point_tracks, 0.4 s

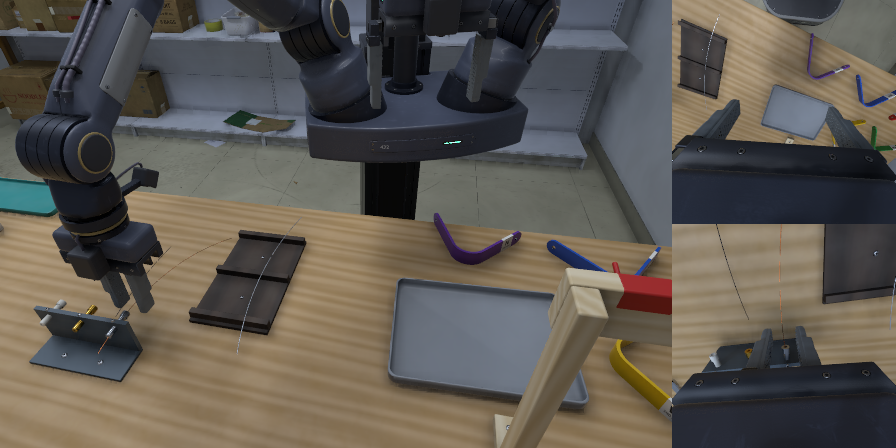R -276 103 575, 3 81 58, 96 13 -23, 29. L 109 -160 515, 4 78 62, 100 -8 4, 110. Base. Camera 483, -4 -78 -62
0: (100.9, 227.2, 0.505)
1: (116.6, 295.4, 0.580)
2: (147.4, 301.5, 0.569)
10: (434.5, -20.1, 0.441)
11: (476.5, 88.5, 0.517)
12: (371.1, 95.8, 0.513)
base: (0.000, 0.000, 0.000)

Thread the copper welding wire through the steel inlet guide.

0: (100.0, 225.9, 0.504)
1: (112.5, 293.7, 0.581)
2: (150.2, 301.1, 0.567)
10: (434.5, -20.2, 0.441)
11: (476.5, 88.4, 0.518)
12: (371.1, 95.7, 0.513)
